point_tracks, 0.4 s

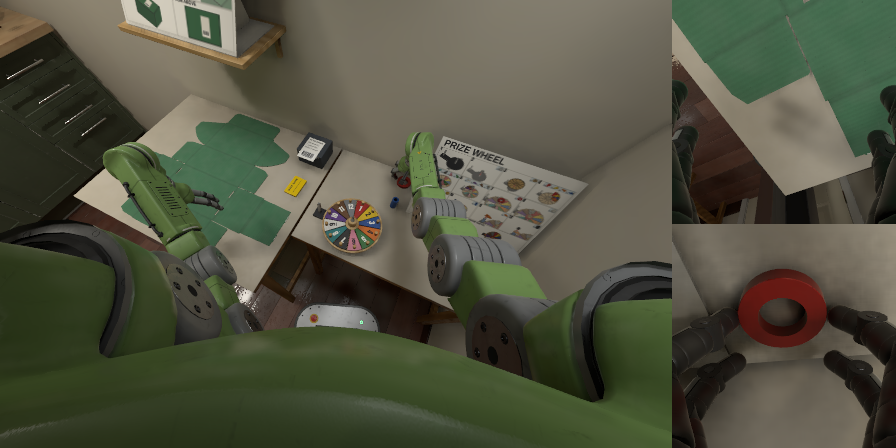R 299 -198 951, 14 19 97, -86 -46 21, 60, tips 19 -38 147, 18 38 146, -18 38 147, -18 -38 146. L -455 -29 730, 0 43 90, 81 -53 25, 126, tips 18 74 147, 18 -74 147, -18 -74 147, -18 74 147. Base. Camera 794, 0 -43 -90
0: (410.8, 163.6, 0.834)
1: (414.2, 180.3, 0.942)
2: (396.7, 172.5, 0.959)
3: (0.019, -0.038, 0.147)
4: (0.018, 0.038, 0.146)
5: (-0.018, 0.038, 0.147)
6: (-0.018, -0.038, 0.146)
10: (171.0, 194.1, 0.622)
11: (216.5, 202.9, 0.749)
12: (173.1, 226.0, 0.712)
13: (0.018, 0.074, 0.147)
14: (0.018, -0.074, 0.147)
15: (-0.018, -0.074, 0.147)
16: (-0.018, 0.074, 0.147)
base: (0.000, 0.000, 0.000)

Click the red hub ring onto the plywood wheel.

0: (410.5, 164.2, 0.836)
1: (411.6, 179.7, 0.947)
2: (399.1, 174.2, 0.959)
3: (0.019, -0.021, 0.144)
4: (0.018, 0.015, 0.142)
5: (-0.018, 0.016, 0.143)
6: (-0.018, -0.016, 0.142)
10: (171.0, 194.1, 0.622)
11: (216.5, 202.8, 0.749)
12: (173.1, 226.0, 0.712)
